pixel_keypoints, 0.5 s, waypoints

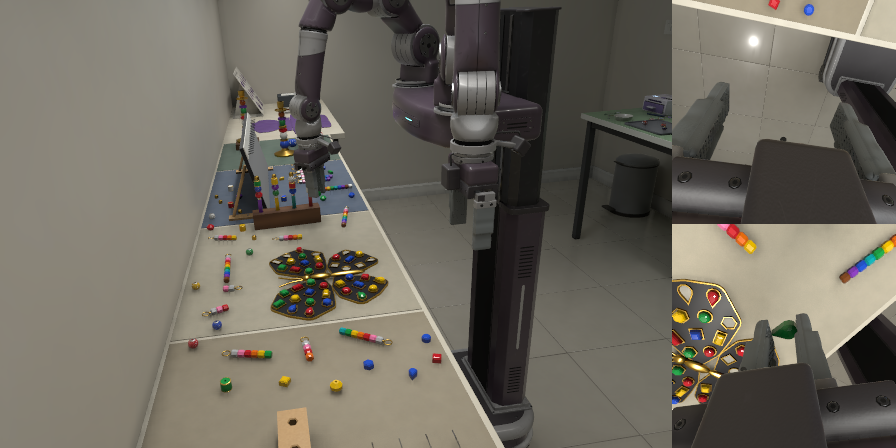R -52 -90 1366, 11 90 43, 54 -42 73, 23. L 224 8 855, 6 92 40, -14 -39 91, 94. Base. Camera 599, -6 -92 -40

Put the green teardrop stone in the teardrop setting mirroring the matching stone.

R500444461501513460506504460 L634403500619487500644527500 B500500500
